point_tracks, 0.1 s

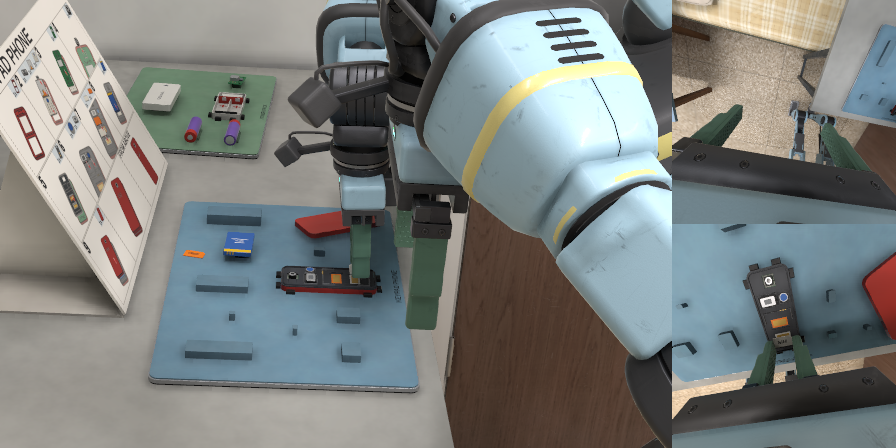R 28 43 1322, 0 89 45, -4 -45 89, 25. L 58 33 819, -6 89 45, -2 -45 89, 110. Base. Camera 1467, 6 -89 -45
0: (360.2, 166.4, 1.268)
1: (360.0, 268.6, 1.302)
2: (357.9, 250.5, 1.342)
10: (430.4, 114.3, 0.765)
11: (407.1, 227.7, 0.877)
12: (421.7, 314.2, 0.761)
base: (0.000, 0.000, 0.000)

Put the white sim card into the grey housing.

0: (360.0, 168.8, 1.269)
1: (359.8, 270.5, 1.304)
2: (357.8, 253.1, 1.342)
